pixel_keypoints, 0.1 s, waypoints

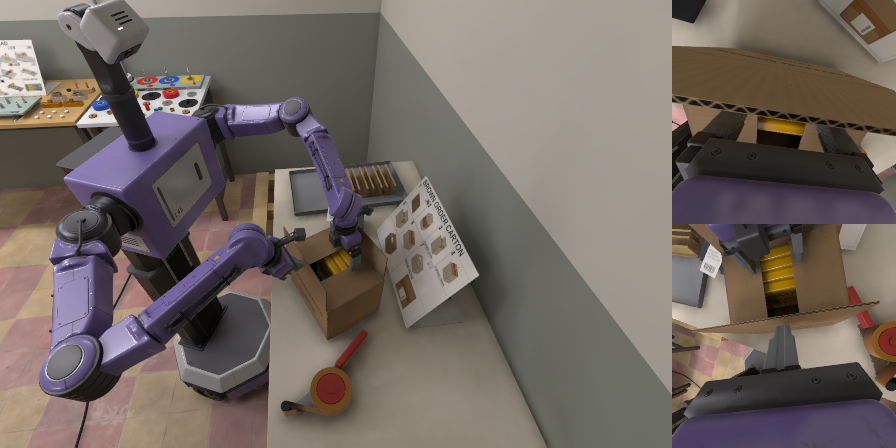R -103 109 854, 38 31 87, 54 69 -48, 0. L 30 94 991, 3 68 73, 51 62 -60, 94. Base. Camera 961, 1 -69 -72

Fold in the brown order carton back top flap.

R447540518466550519472562515 L508505502 B500500500
